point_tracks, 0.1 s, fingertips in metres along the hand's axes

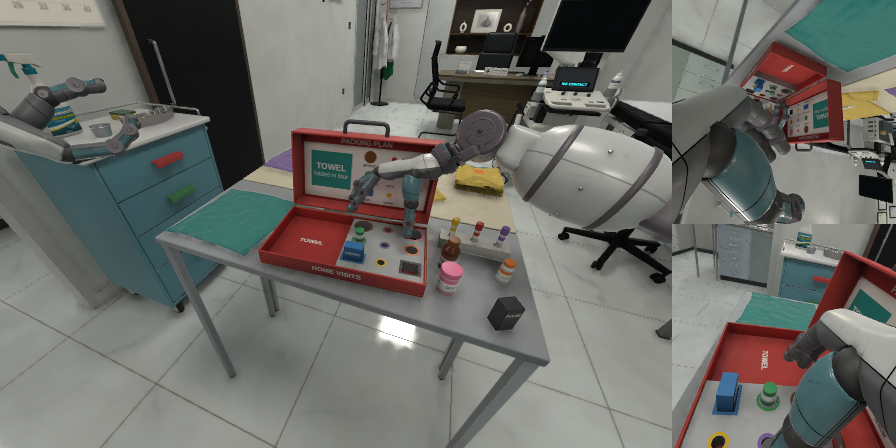R 96 -16 596, -33 88 34, -82 -45 35, 119, tips 21 -14 152, 29 125 155, 6 127 154. L -379 -196 445, 66 -63 40, -58 -77 -25, 52, tips 21 -22 153, 30 -94 155, 6 -94 154. Base. Head -6 36. Camera 440, 0 -81 -59
0: (399.5, 165.3, 0.554)
1: (405.5, 230.0, 0.571)
2: (351.4, 203.0, 0.620)
3 thumb: (0.021, -0.014, 0.152)
4 index: (0.029, 0.125, 0.155)
5 middle: (0.006, 0.127, 0.154)
10: (30.2, 143.0, 0.397)
11: (93.0, 87.6, 0.436)
12: (126.9, 125.0, 0.454)
13 thumb: (0.021, -0.022, 0.153)
14 index: (0.030, -0.094, 0.155)
15 middle: (0.006, -0.094, 0.154)
base: (0.000, 0.000, 0.000)
head: (-0.106, 0.630)

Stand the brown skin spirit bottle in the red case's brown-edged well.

0: (399.5, 165.3, 0.554)
1: (405.5, 230.0, 0.571)
2: (351.5, 203.0, 0.620)
3 thumb: (0.021, -0.011, 0.153)
4 index: (0.029, 0.128, 0.154)
5 middle: (0.006, 0.126, 0.154)
10: (30.2, 143.0, 0.397)
11: (92.9, 87.5, 0.436)
12: (126.9, 125.1, 0.454)
13 thumb: (0.022, -0.022, 0.153)
